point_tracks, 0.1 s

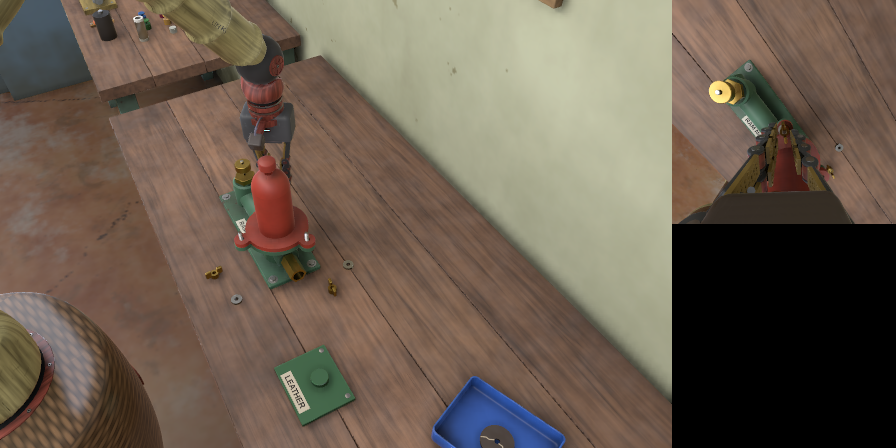R -119 -85 1144, 4 69 72, 99 6 -10, 20. Camera 902, -3 -69 -72
0: (269.2, 133.8, 1.057)
1: (266.7, 180.8, 1.146)
2: (286.1, 181.8, 1.142)

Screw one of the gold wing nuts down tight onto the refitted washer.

0: (270.3, 139.7, 1.067)
1: (268.5, 184.4, 1.159)
2: (286.3, 188.5, 1.148)
